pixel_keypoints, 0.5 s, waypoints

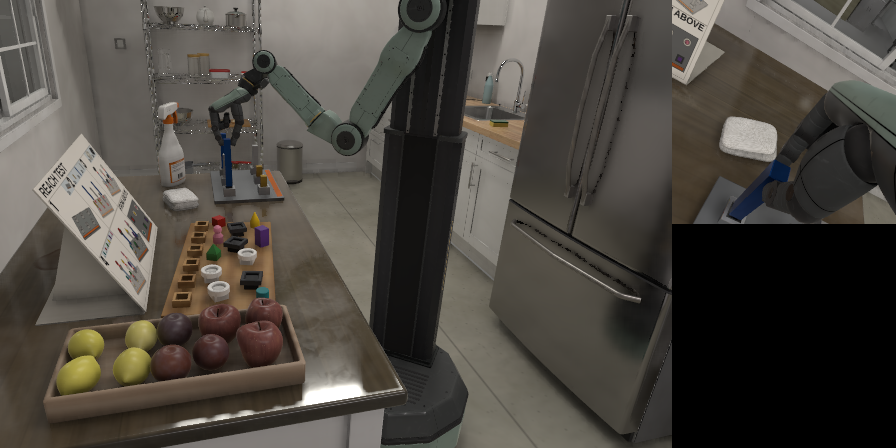R -340 -259 1505, -4 96 26, -97 3 -24, 7, tips 20 36 149, 21 70 150, 8 54 76, -14 52 68. Base. Camera 1462, 4 -92 -39

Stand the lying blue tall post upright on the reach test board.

R389327506393387506387387507t501513497i502487496m500500500r500500500 B500500500
